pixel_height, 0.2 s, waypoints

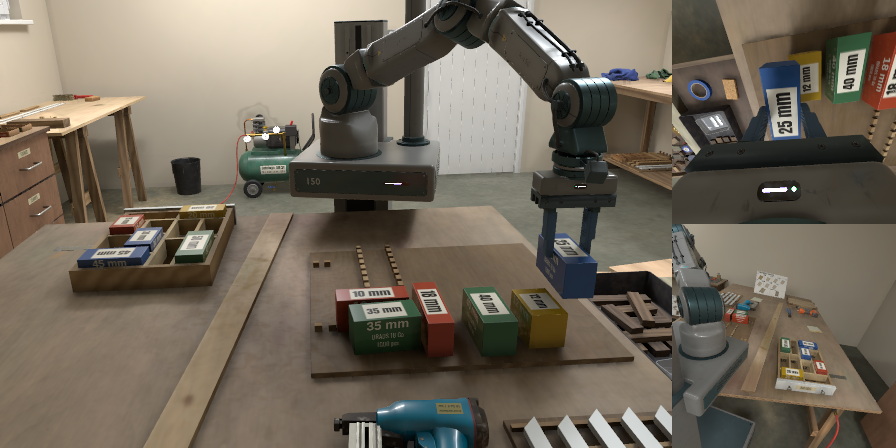R 351 339 810, 0 100 0, -100 0 2, 45. Base. Camera 485, -1 34 94, 100 3 0

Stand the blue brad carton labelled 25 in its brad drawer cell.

R529237152501510500490 B500500500
